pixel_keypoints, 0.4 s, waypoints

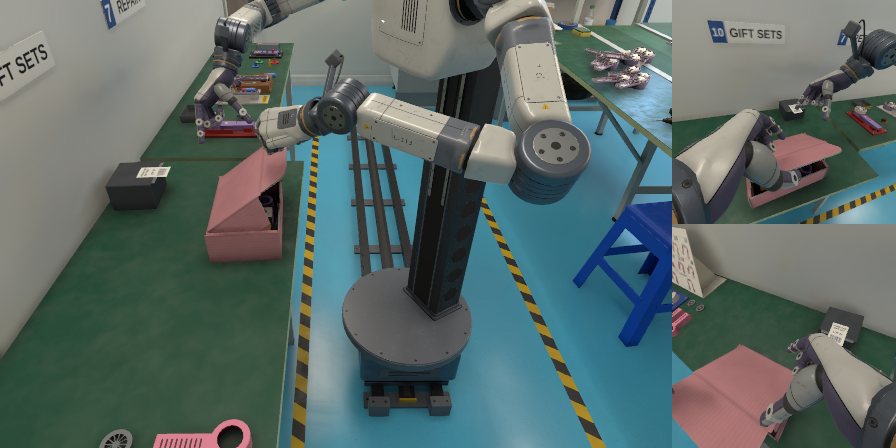R -255 -218 1045, 40 91 3, -91 41 -5, 72, tips 16 -12 123, 15 106 124, 7 43 74, -10 40 66, -21 39 59. L -113 -175 927, -12 21 97, 99 9 11, 35, tips 15 -12 124, 15 -80 125, 6 -43 74, -10 -40 66, -22 -39 59. Camera 671, 0 -80 -60

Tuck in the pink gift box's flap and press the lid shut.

R344336484393378485365415492t500500500i500500500m500500500r500499500l500500500 L455326544462367538441364538t500494500i500508500m500500500r500500500l500500499
